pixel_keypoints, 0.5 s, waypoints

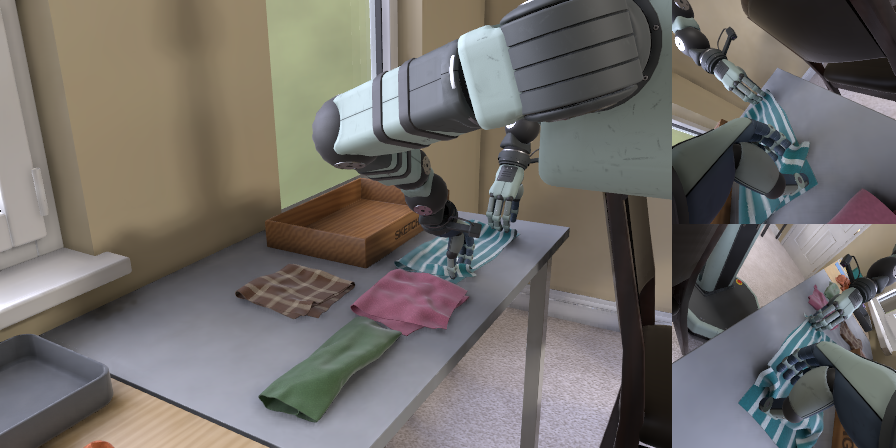R 362 -4 1324, 9 90 42, -57 40 -72, 37, tips 12 15 105, 18 64 105, 3 65 105, -10 65 102. L 226 78 1156, 9 92 38, -55 37 -75, 37, tips 12 -15 105, 18 -64 105, 3 -64 106, -10 -64 102. Base. Camera 1223, -4 -94 -33

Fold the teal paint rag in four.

R673405498677478499666495495t500498500i500501500m500501500r500501500 L620461496614563494628543498t500502500i500499500m500499500r500498500 B500500500
